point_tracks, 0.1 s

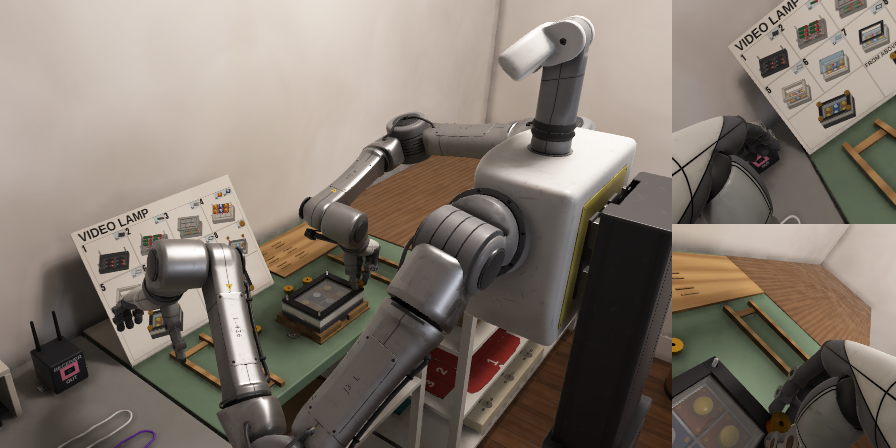R 52 135 1407, 0 89 46, 43 -42 80, 15, tips 16 33 134, 26 64 135, 6 65 135, -11 47 60. L -317 207 1071, 0 89 45, 78 29 -56, 104, tips 7 24 126, 25 -126 126, 7 -126 127, -11 -127 123. Base. Camera 830, 1 -89 -45
0: (358.2, 235.7, 1.351)
1: (354.1, 284.1, 1.393)
2: (360.1, 276.7, 1.421)
3: (0.016, 0.033, 0.134)
4: (0.026, 0.064, 0.135)
5: (0.006, 0.065, 0.135)
6: (-0.011, 0.047, 0.060)
10: (149.0, 281.5, 1.017)
11: (179.9, 352.4, 1.036)
12: (137.7, 325.0, 1.106)
13: (0.007, 0.024, 0.126)
14: (0.025, -0.126, 0.126)
15: (0.007, -0.126, 0.127)
16: (-0.011, -0.127, 0.123)
base: (0.000, 0.000, 0.000)

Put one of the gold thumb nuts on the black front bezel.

0: (357.6, 236.0, 1.354)
1: (353.6, 282.0, 1.404)
2: (360.6, 279.4, 1.414)
3: (0.014, 0.048, 0.129)
4: (0.024, 0.055, 0.133)
5: (0.007, 0.058, 0.132)
6: (-0.011, 0.046, 0.061)
10: (149.0, 281.2, 1.017)
11: (179.9, 352.1, 1.037)
12: (137.7, 324.7, 1.106)
13: (0.007, 0.023, 0.126)
16: (-0.011, -0.126, 0.123)
